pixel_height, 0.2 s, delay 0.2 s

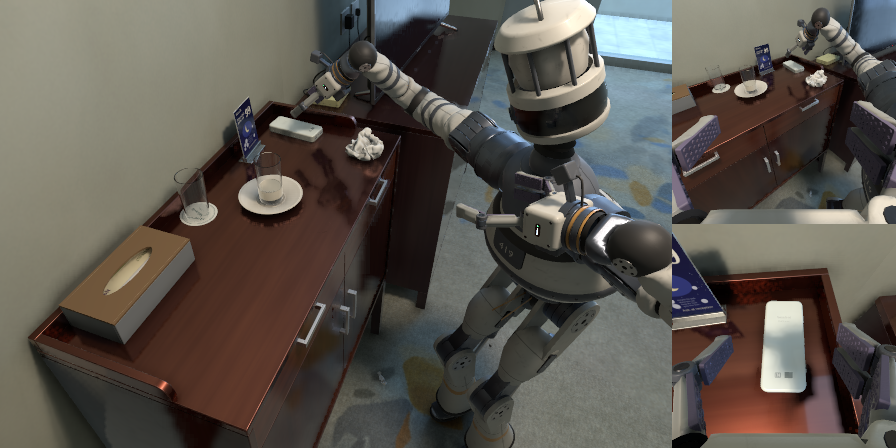R -85 615 1184, -64 70 31, 44 0 90, 100. L 239 467 594, -54 28 79, 83 6 55, 120. Camera 709, 0 66 75, 100 0 0

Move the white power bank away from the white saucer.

R296117047500501500489 L487196242
